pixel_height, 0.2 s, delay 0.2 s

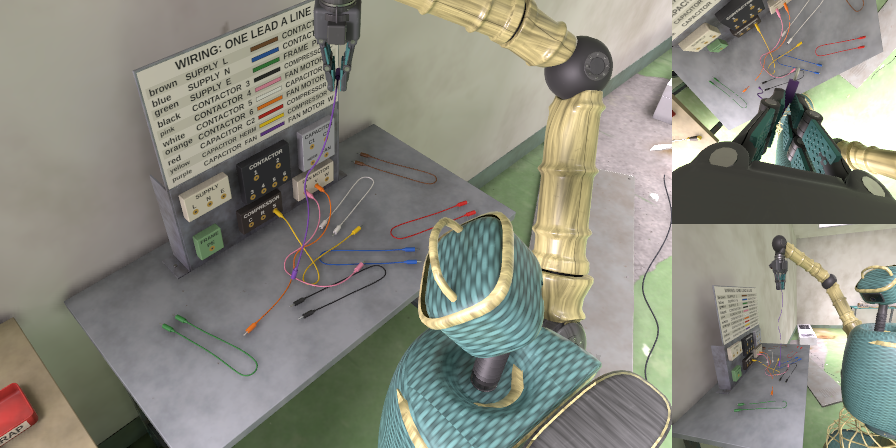R 2 608 983, 0 100 3, 100 0 -5, 10. Base. Camera 1193, 0 72 70, 100 0 0

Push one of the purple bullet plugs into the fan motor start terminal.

R335075586501500499490 B500500500
